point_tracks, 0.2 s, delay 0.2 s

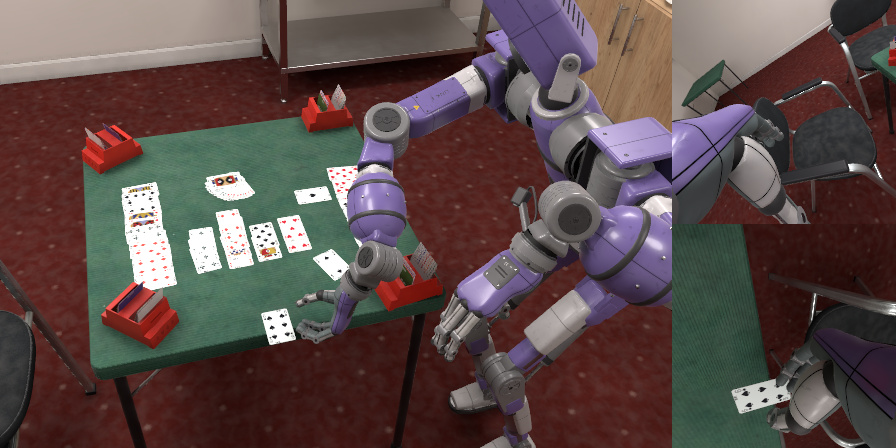R -65 185 1402, -90 10 43, 21 95 22, 29, tips 15 25 125, 21 68 125, 4 69 125, -12 69 122. L 199 150 993, -3 74 67, 88 -30 37, 96, tips 15 12 123, 21 -106 124, 4 -106 125, -13 -107 122. Camera 1131, 3 -74 -67
0: (356.3, 310.5, 1.350)
1: (300.6, 301.9, 1.397)
2: (305.9, 323.7, 1.408)
3: (0.015, 0.025, 0.125)
4: (0.021, 0.068, 0.125)
5: (0.004, 0.069, 0.125)
6: (-0.012, 0.069, 0.122)
10: (486.4, 268.3, 0.912)
11: (502.8, 312.0, 1.014)
12: (438.6, 340.1, 0.971)
13: (0.015, 0.012, 0.123)
14: (0.021, -0.106, 0.124)
15: (0.004, -0.106, 0.125)
16: (-0.013, -0.107, 0.122)

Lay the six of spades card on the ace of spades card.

0: (367.3, 331.7, 1.380)
1: (308.0, 329.1, 1.400)
2: (314.7, 346.6, 1.424)
4: (0.021, 0.068, 0.126)
10: (486.3, 268.0, 0.912)
11: (502.7, 311.7, 1.014)
12: (438.5, 339.8, 0.971)
